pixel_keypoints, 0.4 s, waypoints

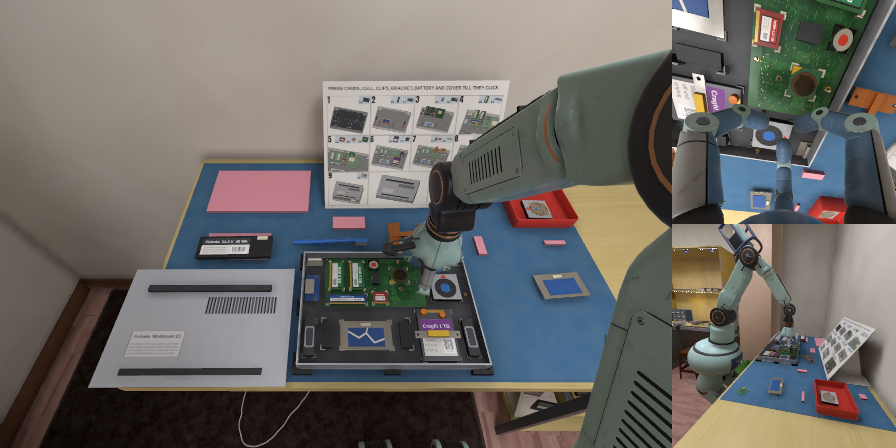R 180 100 670, 0 62 79, 31 -75 59, 29, tips 0 -26 132, 18 10 131, -18 10 131. Base. Head 0 52. Camera 648, 0 -62 -79

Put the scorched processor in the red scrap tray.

R590516507585584505570552508t500504500i503502502m497502502 B500500500
